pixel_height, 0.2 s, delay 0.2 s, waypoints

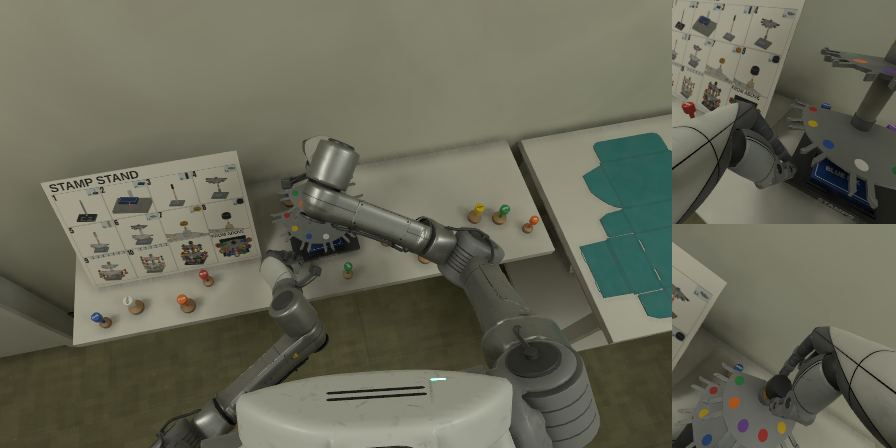R -44 902 564, -1 100 0, -21 0 98, 18, tips 15 27 134, 18 74 136, 7 48 68, -11 47 60. L -101 1088 448, 35 76 54, 84 0 -54, 0, tips 17 -41 134, 18 -55 135, 7 -47 80, -11 -44 71. Base. Camera 1144, 0 90 44, 100 0 0

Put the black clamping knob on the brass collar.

R315176241501435500503t499497500i500504500m500499500r500499500 L297254034500498500500t501494499i501503499m500500499r500500499 B500501500
